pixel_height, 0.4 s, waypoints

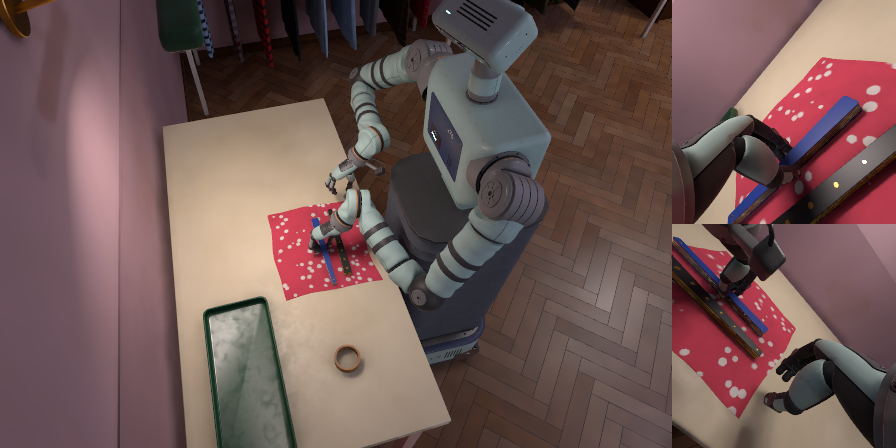R 14 1077 910, 0 100 0, -97 0 -24, 27, tips 13 20 105, 18 59 105, 4 59 106. L -41 1116 730, 0 100 0, 96 0 27, 13, tips 12 -25 104, 17 -50 105, 3 -51 105. Base. Camera 1133, 0 81 59, 100 0 0

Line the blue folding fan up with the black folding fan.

R340189056499499500501t499499500i500500500m500501500 L321240026500500500488t503482494i500513495m500505498 B500501500
